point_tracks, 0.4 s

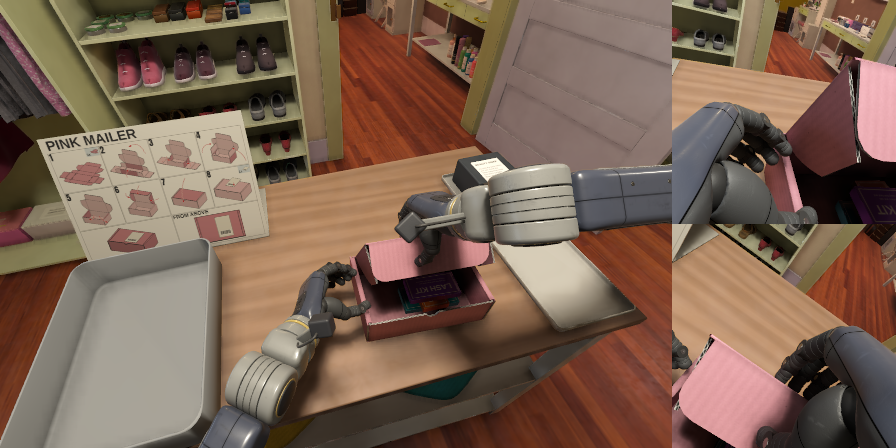R 129 37 511, -4 65 76, -24 -74 62, 39, tips 16 20 124, 21 75 125, 4 75 125, -13 75 121, -28 77 109. L 36 121 563, 76 9 64, 35 78 -52, 49, tips 19 -15 124, 21 -80 125, 4 -80 125, -13 -80 121, -27 -82 109. Base. Camera 584, -5 -68 -73
0: (433.9, 192.5, 0.420)
1: (420.5, 259.8, 0.492)
2: (406.1, 231.5, 0.529)
3: (0.016, 0.020, 0.124)
4: (0.021, 0.075, 0.125)
5: (0.004, 0.075, 0.125)
6: (-0.013, 0.075, 0.121)
7: (-0.028, 0.077, 0.109)
10: (299.8, 292.8, 0.486)
11: (362.2, 306.6, 0.545)
12: (347.6, 272.8, 0.582)
13: (0.019, -0.015, 0.124)
14: (0.021, -0.080, 0.125)
15: (0.004, -0.080, 0.125)
16: (-0.013, -0.080, 0.121)
17: (-0.027, -0.082, 0.109)
base: (0.000, 0.000, 0.000)

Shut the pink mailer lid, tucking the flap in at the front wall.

0: (445.4, 239.3, 0.407)
1: (422.1, 283.3, 0.504)
2: (409.7, 250.0, 0.527)
3: (0.011, 0.020, 0.124)
4: (0.021, 0.074, 0.125)
5: (0.004, 0.074, 0.125)
10: (299.4, 293.4, 0.490)
11: (361.2, 308.2, 0.549)
12: (346.4, 273.1, 0.586)
13: (0.002, -0.012, 0.123)
